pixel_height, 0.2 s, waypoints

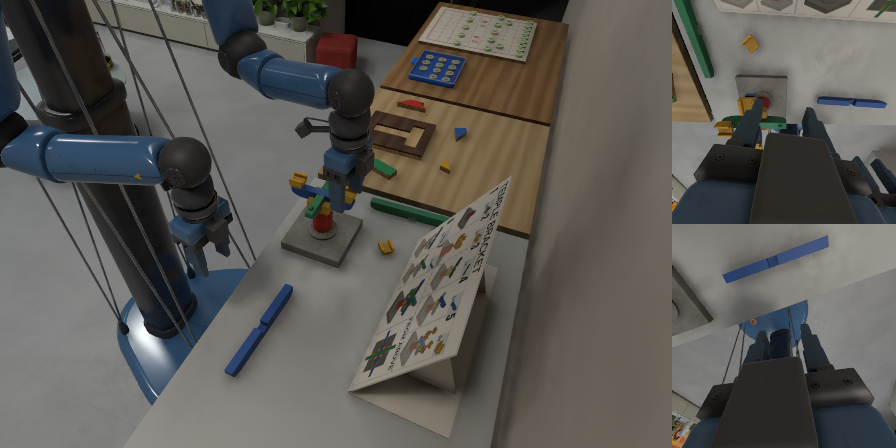R -216 663 549, 0 100 0, -54 0 -84, 46. L 31 618 677, 0 100 0, -54 0 -84, 57. Base. Camera 842, 1 72 70, 100 -2 0

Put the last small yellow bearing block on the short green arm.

R211258179500499500500 L345195223500500500500 B514499374
